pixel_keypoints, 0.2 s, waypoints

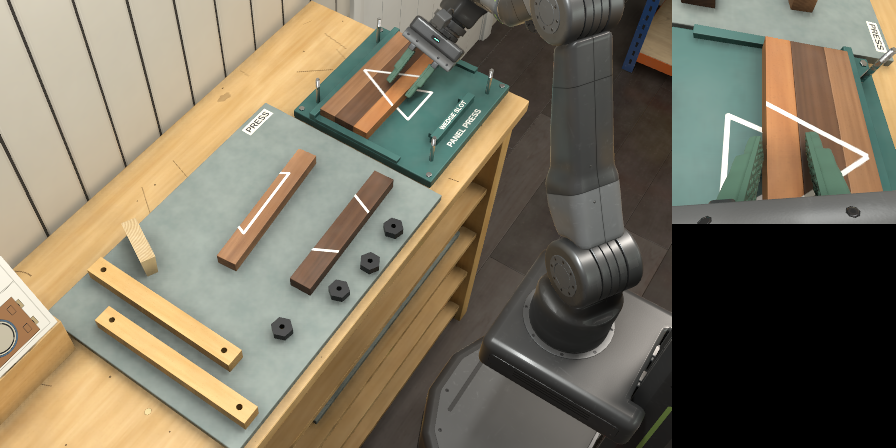R 126 -268 1583, -60 74 30, -77 -64 5, 35. Base. Camera 1175, 0 -59 -81

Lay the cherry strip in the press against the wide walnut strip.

R605199485578291484555266486
